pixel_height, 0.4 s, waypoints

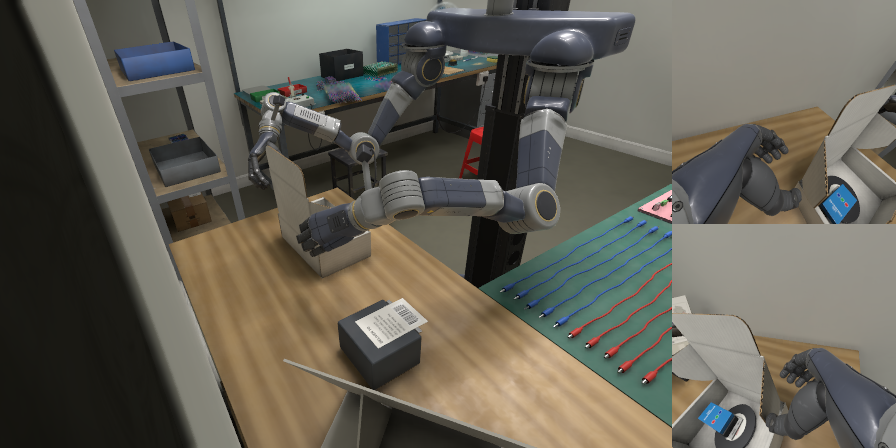R -200 460 977, 46 70 -55, -79 4 -61, 53, tips 15 12 125, 21 81 126, 4 80 125, -12 81 122, -27 82 109. L -61 461 702, -17 70 69, 96 -5 28, 52, tips 15 -13 124, 21 -80 125, 4 -80 125, -13 -81 122, -28 -83 109. Base. Camera 637, -4 54 84, 100 7 0

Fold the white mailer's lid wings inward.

R281186164500491499498t500501500i500500500r500500500l500500500 L317226163501510501501t501500501i500500500m500500500r500501499l500501500 B500500500
